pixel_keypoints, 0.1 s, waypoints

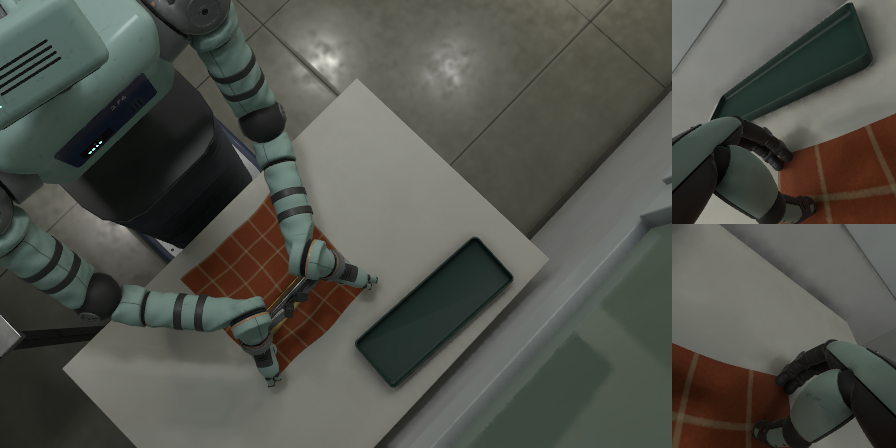R -136 295 1411, 0 14 99, 19 97 -14, 39, tips 12 14 104, 17 65 105, 4 65 105. L 37 123 1434, 0 13 99, -97 -22 3, 39, tips 13 -14 104, 18 -65 105, 3 -65 105. Base. Camera 1451, 0 -13 -99

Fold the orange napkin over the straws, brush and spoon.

R431703502434682501438714502t500507500i500495500m500493500 L514577502503578502524585502t500495500i500507500m500507500 B500500500
